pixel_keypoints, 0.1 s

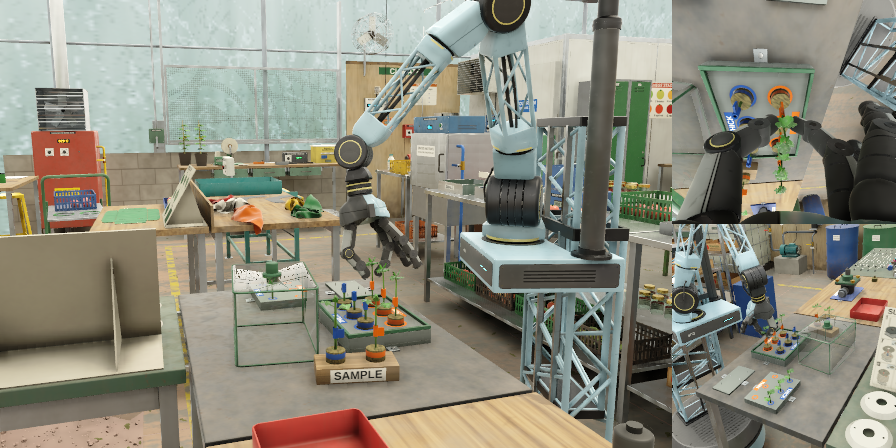R 85 106 1380, 15 99 1, 95 -15 28, 10, tips 0 -18 176, 30 104 172, 0 15 178, -30 104 172. Base. Camera 451, -1 -99 -16

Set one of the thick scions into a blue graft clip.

R527479498526556496543551500t500491500i500516489m500509500r500516489 B500500500
